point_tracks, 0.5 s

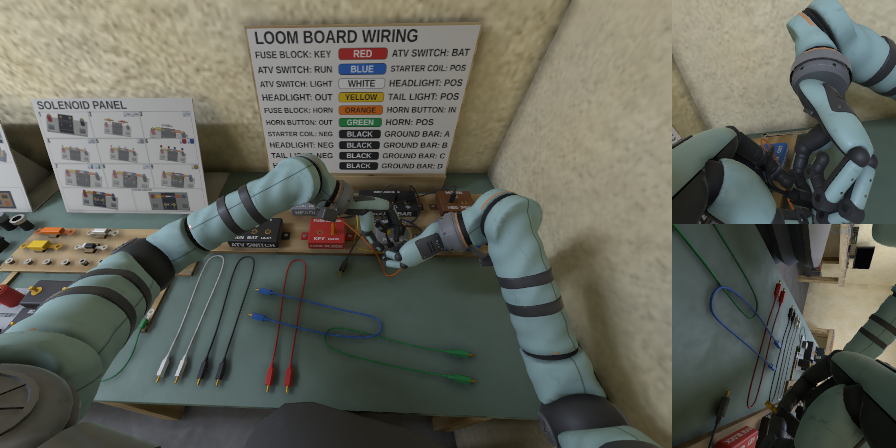R 106 54 525, -41 4 91, -81 45 -38, 0, tips 15 30 90, 16 47 91, 5 38 52. L 99 34 512, 39 86 33, -86 47 -19, 12, tips 13 -22 104, 12 -57 105, 6 -37 62. Base. Head 14 43. Camera 545, -2 -67 -74
0: (435.0, 254.6, 0.416)
1: (392.9, 247.9, 0.529)
2: (385.4, 253.0, 0.522)
3: (0.015, 0.030, 0.090)
4: (0.016, 0.047, 0.091)
5: (0.005, 0.038, 0.052)
10: (364.7, 183.4, 0.472)
11: (380.1, 244.8, 0.508)
12: (394.1, 236.6, 0.515)
13: (0.013, -0.022, 0.104)
14: (0.012, -0.057, 0.105)
15: (0.006, -0.037, 0.062)
base: (0.000, 0.000, 0.000)
head: (0.243, 0.751)

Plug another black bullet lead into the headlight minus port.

0: (434.9, 254.5, 0.416)
1: (392.9, 247.9, 0.529)
2: (385.4, 252.9, 0.522)
3: (0.017, 0.047, 0.079)
4: (0.019, 0.030, 0.080)
10: (365.4, 185.6, 0.473)
11: (380.6, 246.7, 0.510)
12: (394.7, 238.5, 0.516)
13: (0.012, -0.022, 0.104)
14: (0.012, -0.056, 0.106)
